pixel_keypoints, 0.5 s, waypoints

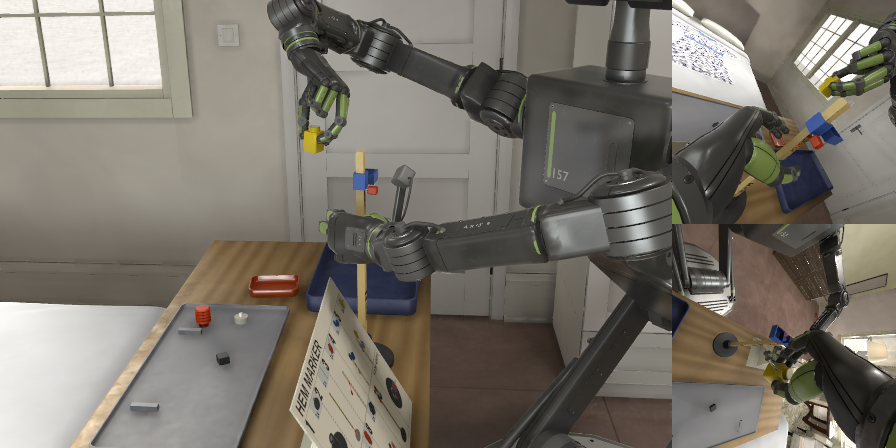R -35 -151 1314, -27 96 2, 86 25 -44, 22, tips 15 27 124, 23 65 125, 6 64 125, -10 42 56, -22 42 51. L 40 -6 1267, 20 -12 97, 98 5 -19, 53, tips 15 -12 124, 24 -80 126, 6 -81 125, -10 -40 66, -22 -39 60. Base. Camera 712, -3 -93 -35

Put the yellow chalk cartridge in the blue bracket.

R532261475515368465531370473t501512497i500495498m500494498r500499501l500500500 L511508499547494499500491499t500500500i501500500m501500500r500500500l501500500 B500500500
